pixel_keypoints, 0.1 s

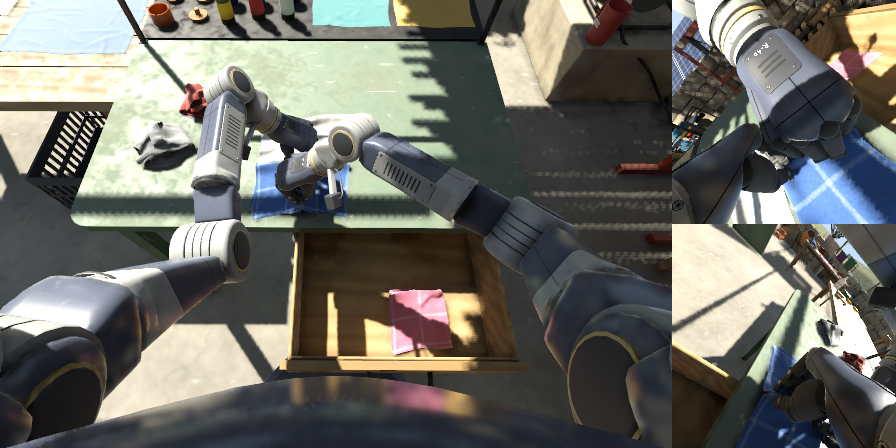R -83 -58 736, 0 37 93, -100 -5 2, 0, tips 14 36 125, 21 50 126, 1 50 127, -12 47 121, -28 49 110. L -78 -141 778, 0 37 93, -100 -5 2, 0, tips 15 -40 125, 21 -53 127, 5 -54 126, -13 -48 122, -27 -49 109. Base. Head 0 64. Camera 1480, 0 -43 -90

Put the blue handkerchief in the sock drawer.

R453410467465454472456454472t505537482i497479490m504487493r500500500l500500500 L459351470461401474469402474t505462480i498524489m500512494r500500500l500500500 B500500500 E500500
